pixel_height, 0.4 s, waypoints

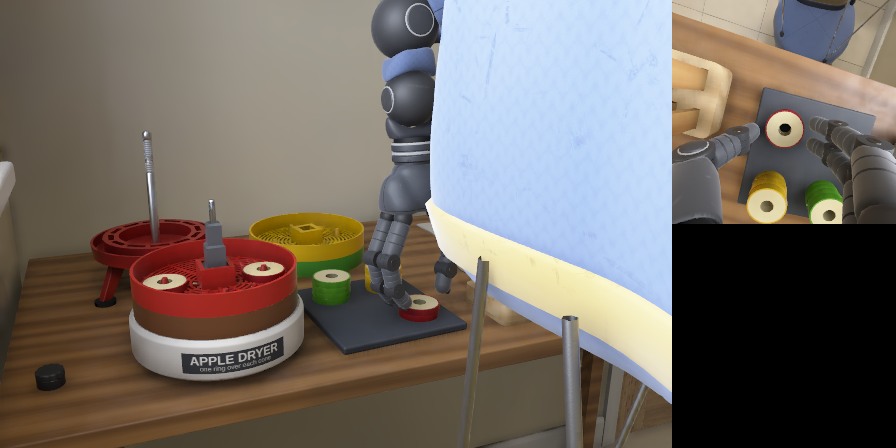R 118 347 856, 7 99 -11, -82 -1 -57, 63, tips 0 -44 177, 15 42 178, -15 42 178. Base. Camera 400, 0 28 96, 100 0 0

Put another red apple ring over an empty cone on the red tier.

R418296037500500500501i500501500m500501500 B500500500
